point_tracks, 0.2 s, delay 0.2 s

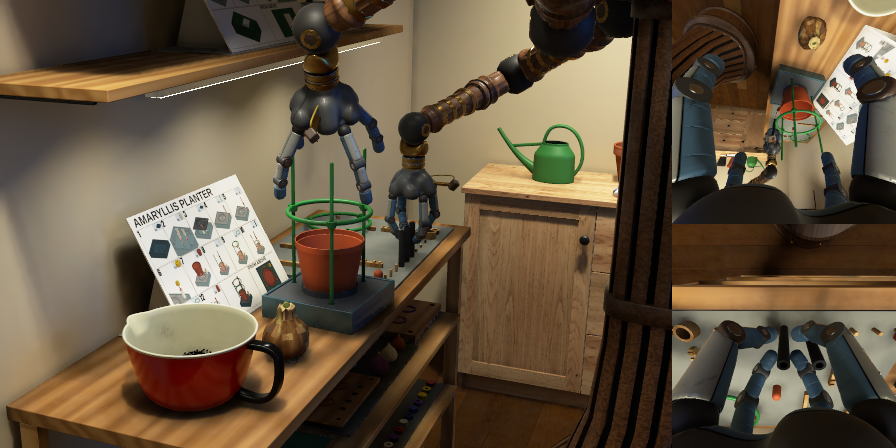R 199 26 2355, 0 96 29, -92 11 -37, 33, tips 0 -27 179, 27 0 179, 0 26 178, -26 0 178. L -10 -105 1651, 7 77 64, -82 41 -40, 195, tips 0 110 179, 110 0 179, 0 -110 179, -110 0 179. Base. Camera 775, 0 -96 -29
0: (411.9, 188.9, 2.320)
1: (419.9, 231.9, 2.365)
2: (401.8, 234.3, 2.345)
3: (0.000, -0.027, 0.179)
4: (0.027, 0.000, 0.179)
5: (0.000, 0.026, 0.178)
6: (-0.026, 0.000, 0.178)
10: (324.2, 111.0, 1.575)
11: (280.2, 189.2, 1.608)
12: (376.3, 144.3, 1.694)
13: (0.000, 0.110, 0.179)
14: (0.110, 0.000, 0.179)
15: (0.000, -0.110, 0.179)
16: (-0.110, 0.000, 0.179)
base: (0.000, 0.000, 0.000)

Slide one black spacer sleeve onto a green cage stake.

0: (411.9, 189.0, 2.320)
1: (418.4, 232.1, 2.363)
2: (403.2, 234.2, 2.347)
3: (0.000, -0.022, 0.179)
4: (0.022, 0.000, 0.179)
5: (0.000, 0.022, 0.178)
6: (-0.022, 0.000, 0.178)
10: (324.3, 111.0, 1.575)
11: (280.2, 189.2, 1.608)
12: (376.4, 144.4, 1.694)
13: (0.000, 0.109, 0.179)
15: (0.000, -0.109, 0.179)
